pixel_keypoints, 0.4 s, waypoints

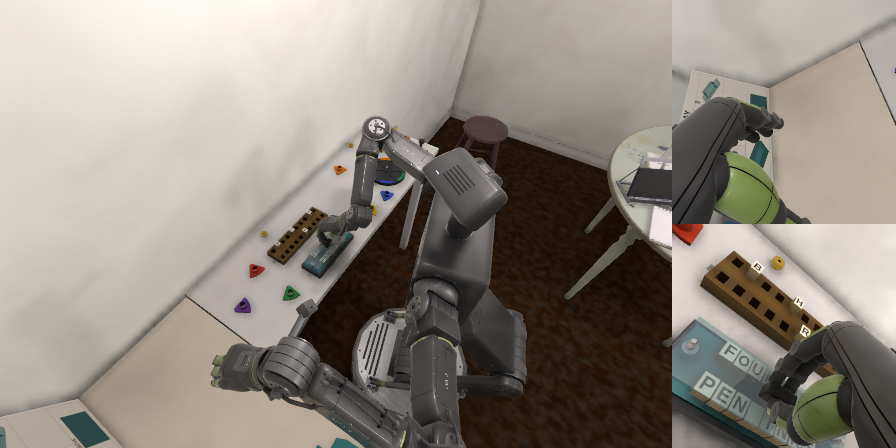R -27 66 1271, -1 64 77, -84 -42 33, 9, tips 15 37 123, 23 61 125, 5 61 125, -10 43 56, -22 42 51. L -156 288 681, 0 64 77, 94 25 -21, 96, tips 15 12 123, 21 -106 124, 4 -106 125, -13 -107 122, -28 -104 102. Base. Camera 1087, 0 -64 -77

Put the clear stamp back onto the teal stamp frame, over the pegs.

R490485482497523480485513486t500485501i500513500m500512500r500498503l501498503 L406687500446737500392706500 B500500500
